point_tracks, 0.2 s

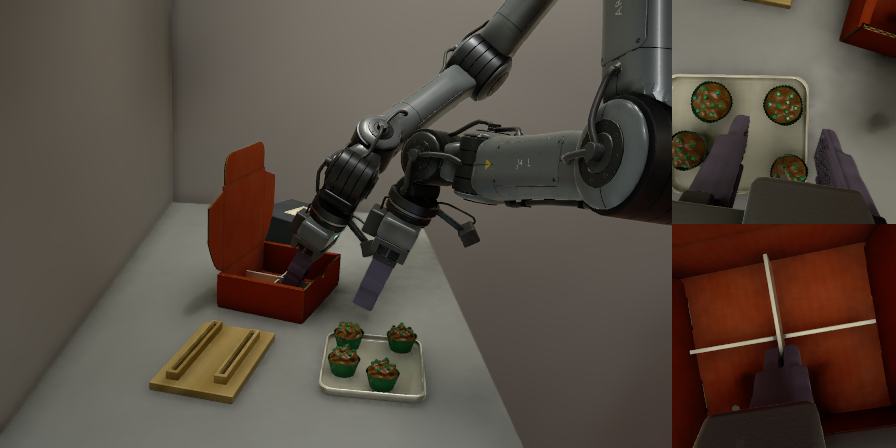R -71 92 1154, -46 80 39, 32 -27 91, 2. L 47 92 971, -39 85 36, 23 -28 93, 54. Base. Camera 475, 6 -95 -30
0: (324.9, 220.7, 1.107)
1: (289.7, 280.8, 1.144)
2: (294.6, 276.2, 1.164)
10: (405.2, 215.4, 0.928)
11: (373.4, 279.3, 1.005)
12: (363.6, 299.1, 0.936)
base: (0.000, 0.000, 0.000)

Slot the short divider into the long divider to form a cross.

0: (325.2, 225.5, 1.110)
1: (291.4, 285.8, 1.148)
2: (295.9, 281.6, 1.166)
10: (405.3, 215.3, 0.928)
11: (373.4, 279.3, 1.005)
12: (363.7, 299.1, 0.936)
